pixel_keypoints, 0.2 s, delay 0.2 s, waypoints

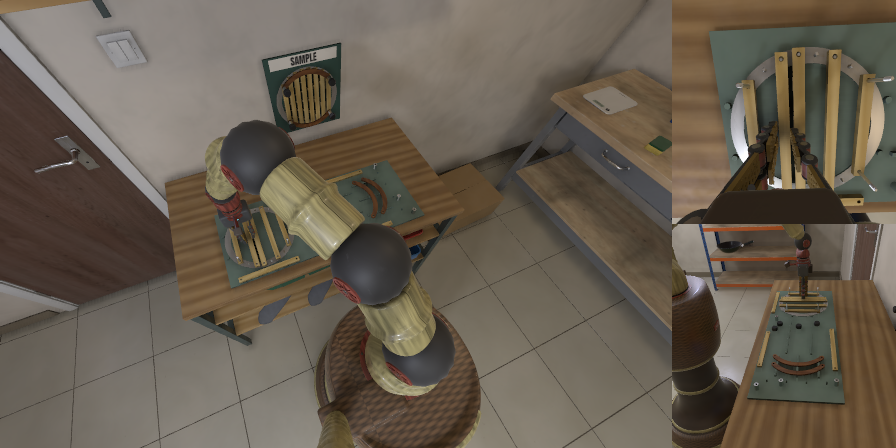R -327 42 1014, -1 51 86, 92 -33 21, 20. Camera 938, 1 -51 -86

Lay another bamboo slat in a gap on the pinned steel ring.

R402489496404518495417511498
